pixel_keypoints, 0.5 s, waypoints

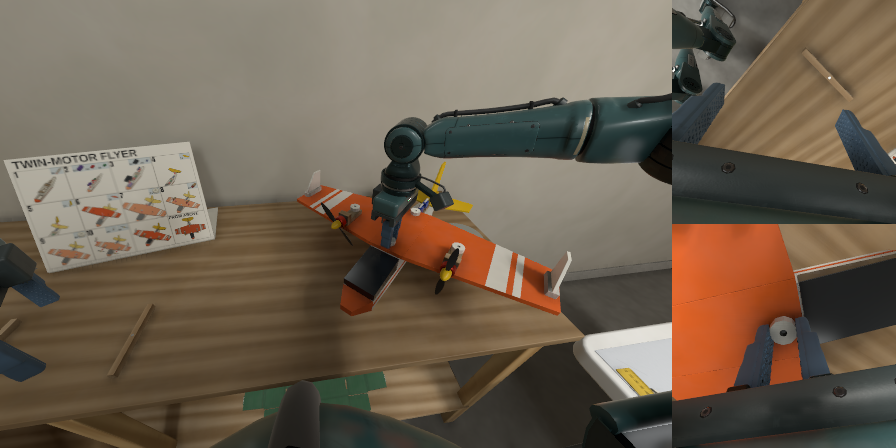R 116 30 500, 1 79 61, -59 49 -64, 23. L -381 133 293, 1 78 62, -61 -49 62, 107. Base. Head -7 38. Camera 494, 0 -79 -62

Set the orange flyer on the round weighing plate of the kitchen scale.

R639416637624481607619489630 L118559499 B500500500
